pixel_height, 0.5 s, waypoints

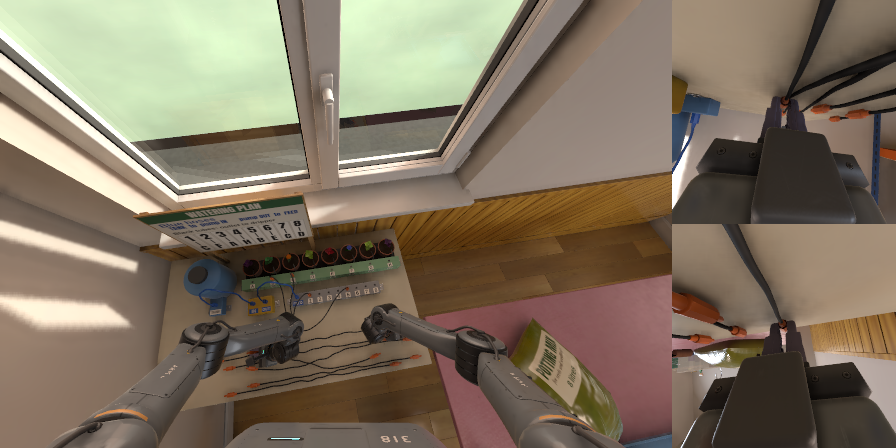R 278 996 4, 72 68 12, -17 0 98, 11. L -317 997 -102, -72 68 -11, 16 0 -99, 12. Base. Head 0 66. Camera 1017, 0 91 41, 100 0 0

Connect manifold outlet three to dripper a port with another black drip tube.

R403321053506509518490 L250351049513490482488 B500500500
